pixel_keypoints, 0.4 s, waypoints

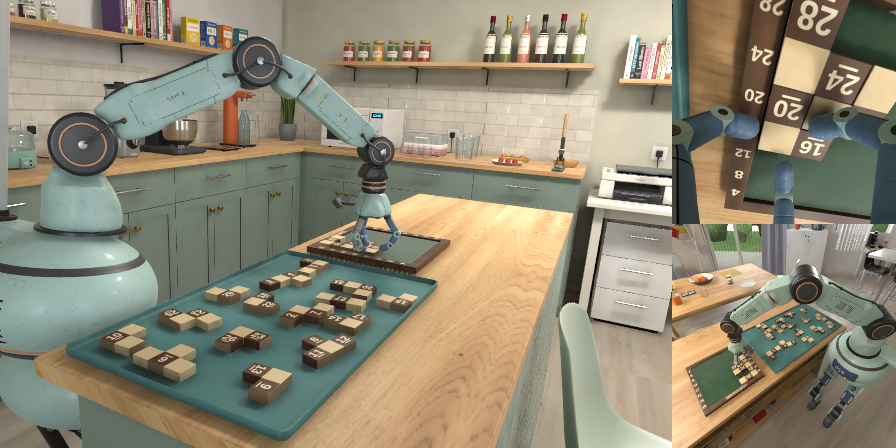R 87 64 1293, -3 97 25, 67 -16 72, 46, tips 0 -31 133, 27 15 133, -27 15 133. Base. Camera 1245, 5 -97 -24

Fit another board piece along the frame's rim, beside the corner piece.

R535459494526532495541525492t500500500i500500500m500500500 B500500500
